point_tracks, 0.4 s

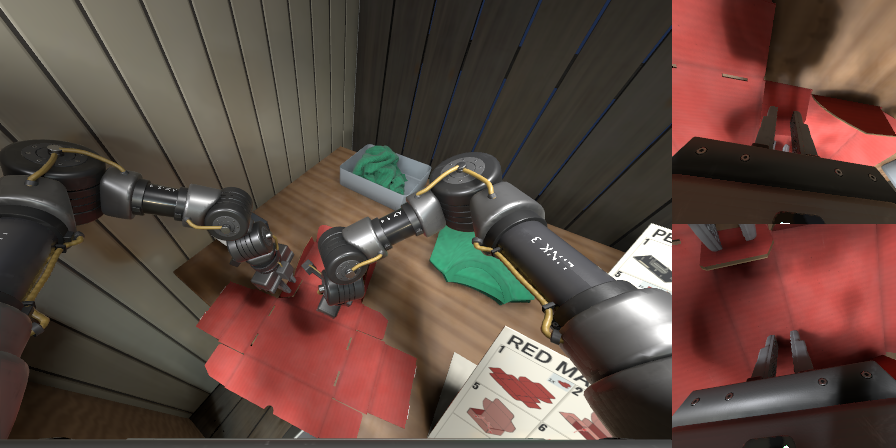R -13 201 687, -12 39 91, 41 -82 41, 19. L -129 164 682, 24 61 75, 35 -78 52, 20. Base. Head 0 48. Camera 662, 0 -68 -74
0: (335.6, 289.7, 0.578)
1: (327.1, 303.0, 0.679)
2: (333.1, 289.6, 0.695)
10: (268.2, 261.3, 0.591)
11: (291.0, 276.5, 0.692)
12: (284.5, 289.8, 0.671)
base: (0.000, 0.000, 0.000)
head: (0.000, 0.831)

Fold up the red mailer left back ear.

0: (335.5, 288.7, 0.585)
1: (327.0, 302.2, 0.686)
2: (333.0, 288.7, 0.702)
10: (277.7, 269.0, 0.611)
11: (296.6, 282.4, 0.714)
12: (290.5, 295.5, 0.693)
base: (0.000, 0.000, 0.001)
